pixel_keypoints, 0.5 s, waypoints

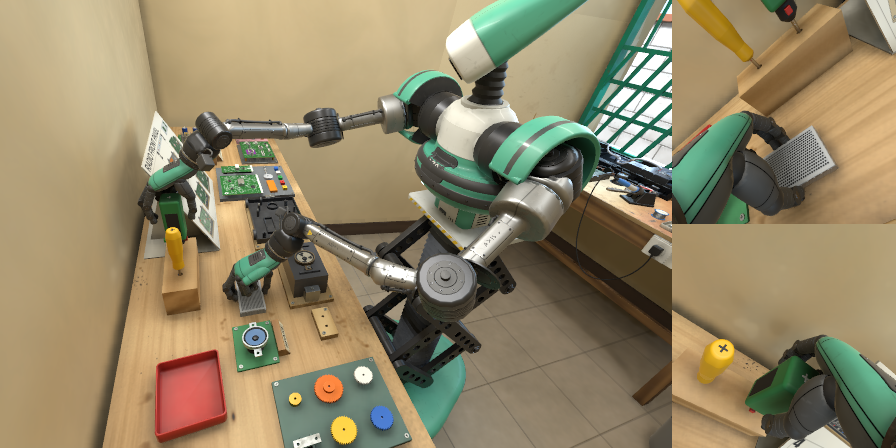R -374 -19 771, -12 82 56, -95 7 -31, 62, tips 15 8 125, 24 85 126, 6 85 125, -10 40 66, -21 39 59. L -208 165 819, -14 82 55, 94 -8 34, 54, tips 15 -13 124, 24 -81 126, 6 -82 125, -10 -43 56, -22 -42 51. Base. Camera 630, 12 -83 -55

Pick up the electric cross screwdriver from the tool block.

R328414500352485497321488503t500507500i500491500m500490500r500500500l501500501 L414543500432595503396604498t500508500i500493500m500493500r500501501l501501501 B500500500
